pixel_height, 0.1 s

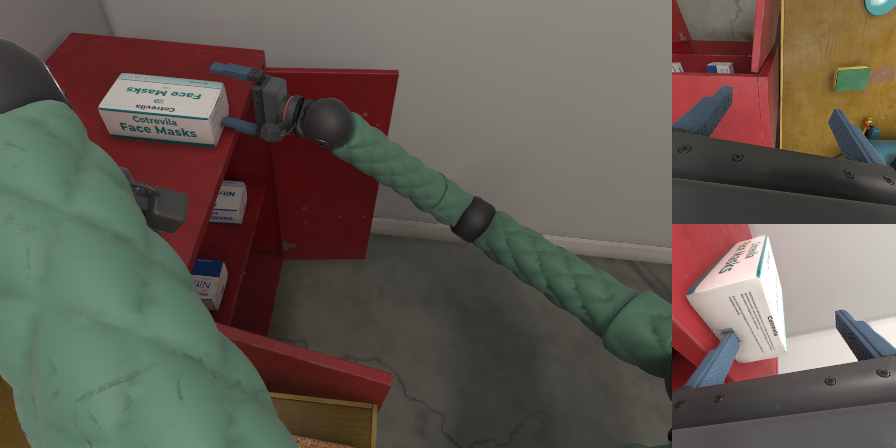R -190 508 672, -95 0 32, 0 -100 0, 110. L -194 374 195, 0 100 0, -30 0 -95, 110. Camera 1037, 3 80 60, 100 -4 0

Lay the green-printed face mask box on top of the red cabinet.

R227095528500499499500 L122290657500500500460
